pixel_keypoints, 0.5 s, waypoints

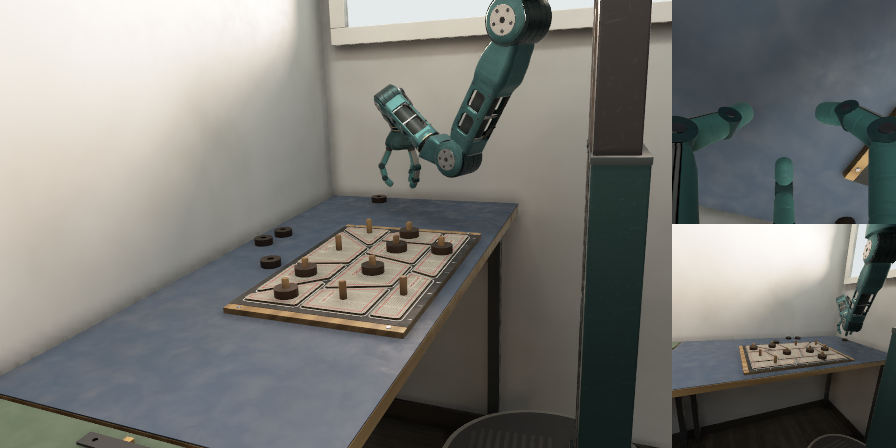R 194 -122 1748, 7 96 27, -55 26 -79, 63, tips 0 -40 153, 35 20 152, -35 20 153. Base. Camera 1287, -6 -96 -27

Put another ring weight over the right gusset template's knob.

R566371499575429501559439498i500500500m499500500 B576493397
